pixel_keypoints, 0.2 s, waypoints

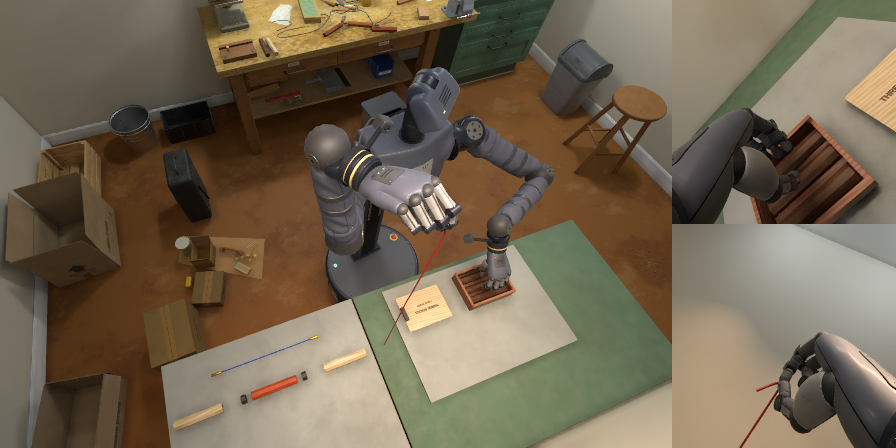R 159 12 530, 61 76 22, 43 -8 -90, 0, tips 17 41 107, 19 51 108, 6 45 63, -10 43 56, -22 42 51. L 525 195 1291, 0 50 87, -14 -86 49, 26, tips 15 -26 124, 21 -68 125, 4 -68 125, -13 -68 122, -28 -70 109. Base. Camera 2170, 0 -50 -87

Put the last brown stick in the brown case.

R561412500602511504613510496t504521484i504482486m500500501r500500500l500500500 L659560500643569502648592498t500500500i500500500m500500500r500501500l500500500 B500500500
